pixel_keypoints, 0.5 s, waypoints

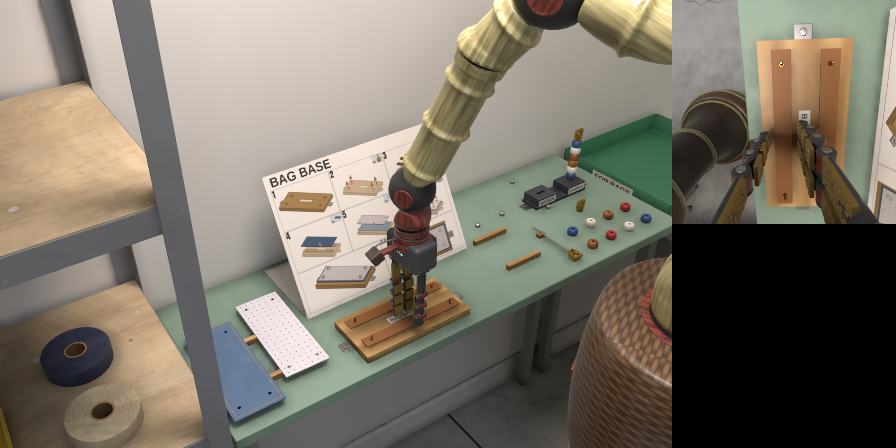R 145 168 1379, 5 82 56, -54 -45 71, 35. Base. Camera 975, -4 -82 -57

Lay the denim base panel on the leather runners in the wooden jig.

R542558472558644472527621475 B500500500
